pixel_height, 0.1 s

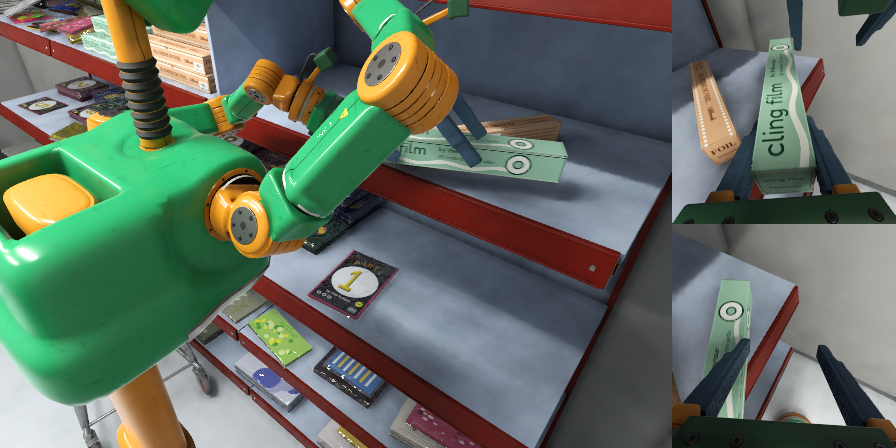R 183 269 560, 64 73 -24, -33 -2 -95, 80. L 88 323 659, 89 40 -21, -23 0 -97, 44. Camera 820, -1 58 81, 100 1 0

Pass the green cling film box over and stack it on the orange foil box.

R473142551500500500500 L400129516500486499490
